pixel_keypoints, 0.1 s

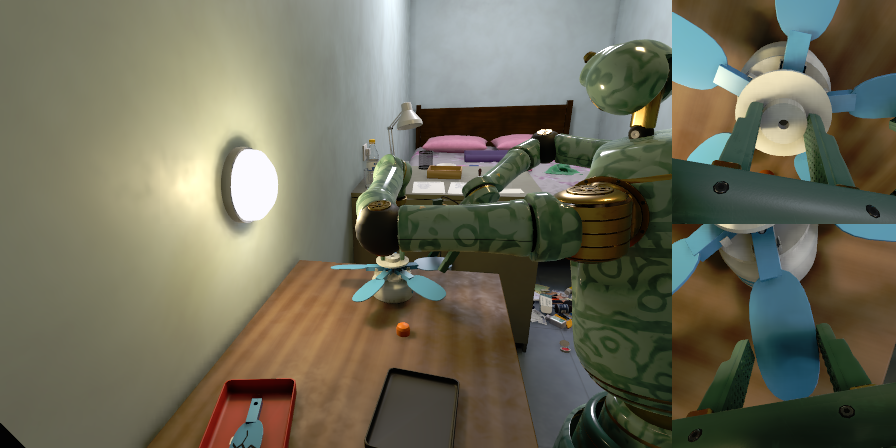R 265 101 1068, -49 86 14, -26 -30 92, 55. L 142 78 1028, 5 94 34, 100 -3 -6, 37. Base. Camera 1317, -5 -94 -34

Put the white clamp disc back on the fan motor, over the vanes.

R624498500 L555480502559547503551548501 B500500500
